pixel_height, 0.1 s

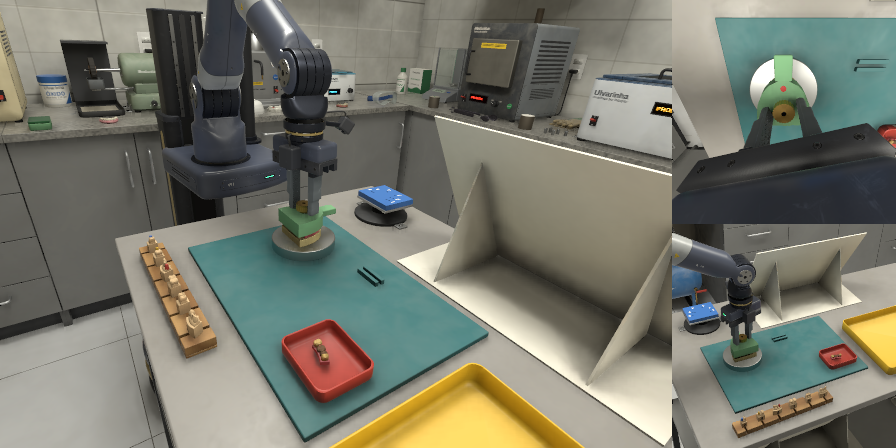R -46 280 635, 0 100 -1, 77 -1 -64, 36. Camera 375, 2 45 89, 100 -5 0

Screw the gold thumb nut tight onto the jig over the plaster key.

R303203096500452500499
